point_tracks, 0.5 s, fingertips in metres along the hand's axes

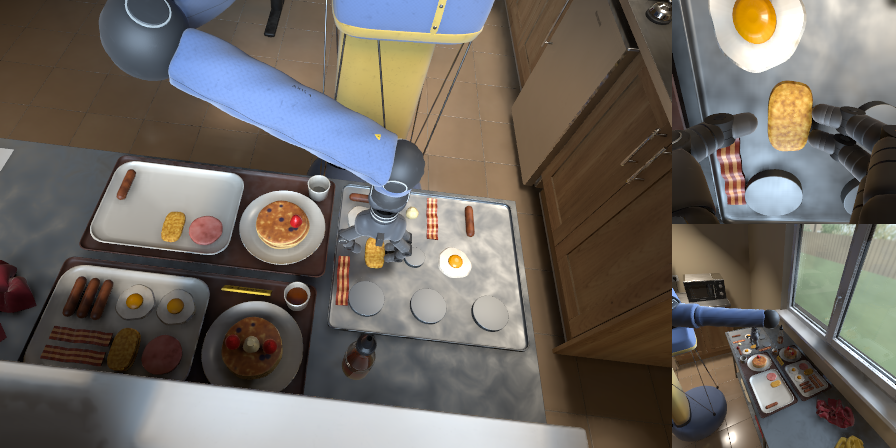R 90 67 1038, -5 50 86, 99 11 0, 55, tips 0 -39 164, 15 38 165, -15 38 165. Base. Camera 938, 7 -50 -86
0: (378.6, 226.0, 0.935)
1: (356.4, 248.6, 1.038)
2: (386.9, 252.1, 1.038)
3 thumb: (0.000, -0.039, 0.164)
4 index: (0.015, 0.038, 0.165)
5 middle: (-0.015, 0.038, 0.165)
base: (0.000, 0.000, 0.000)

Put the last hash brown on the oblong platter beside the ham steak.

0: (379.2, 228.5, 0.944)
1: (359.2, 250.8, 1.048)
2: (385.1, 253.8, 1.047)
3 thumb: (0.000, -0.034, 0.161)
4 index: (0.015, 0.032, 0.162)
5 middle: (-0.015, 0.032, 0.162)
